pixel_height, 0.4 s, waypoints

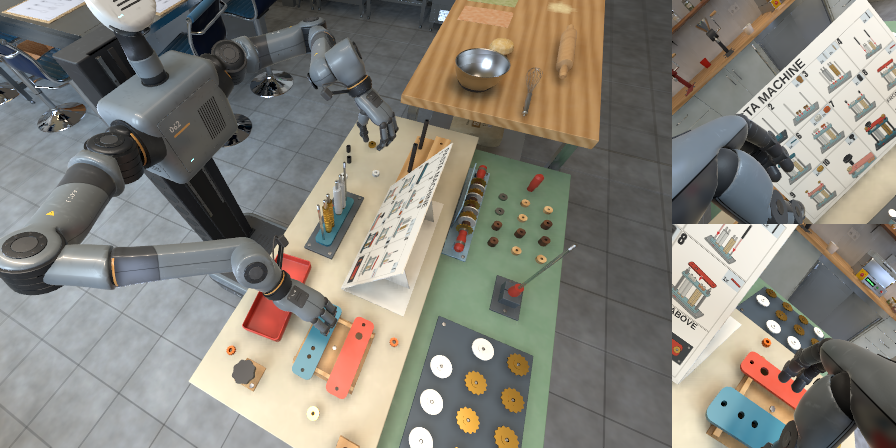R -91 724 212, -1 100 0, 89 0 -45, 70, tips 17 3 124, 28 90 125, 6 90 124, -16 90 121. L 76 596 649, -1 100 0, -82 -1 57, 31, tips 17 -23 124, 26 -71 125, 6 -71 125, -15 -70 121. Base. Camera 857, -4 85 53, 100 5 0

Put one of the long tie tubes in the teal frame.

R313309133500500500499t500500500i500500500m500500500r500500500 L408136194501477499501t500500500i500500500m500500500r500500500
